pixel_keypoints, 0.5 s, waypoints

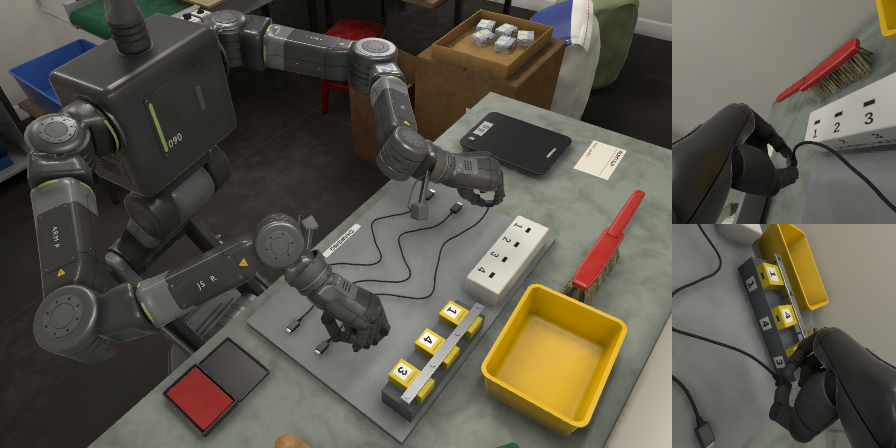R 35 193 815, 6 89 45, 98 3 -19, 2, tips 18 34 106, 18 58 108, 6 45 64, -10 43 57, -22 41 52. L 291 -44 981, 44 40 81, -90 16 41, 3, tips 14 -34 125, 16 -60 127, 7 -44 65, -10 -43 58, -22 -41 52. Base. Camera 790, -8 -70 -71

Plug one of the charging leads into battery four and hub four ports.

R530561524539654520549648529t501507497i502492496m500500499r500501499l500501499 L630427456645504429653496438t501486496i502513495m500499500r500500500l500500499 B500500500
